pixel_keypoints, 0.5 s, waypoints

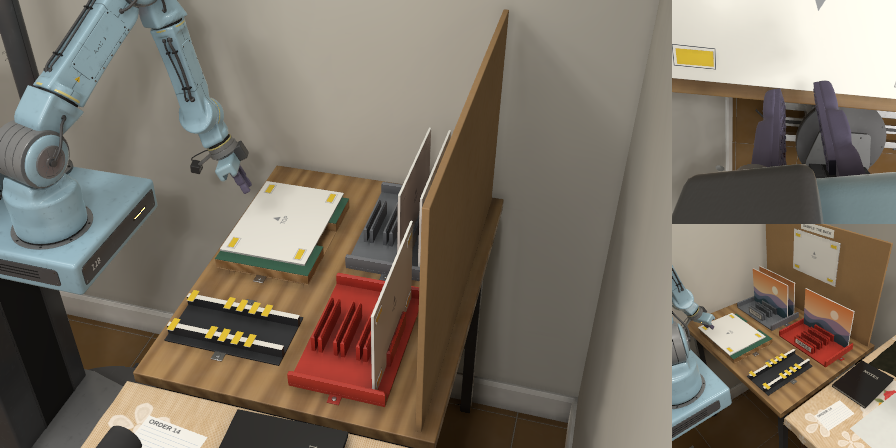R -211 -96 1943, 48 78 41, -2 48 -88, 20. Base. Camera 1181, -4 -80 -60

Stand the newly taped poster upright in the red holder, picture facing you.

R357403517395455495394454493 B500500500
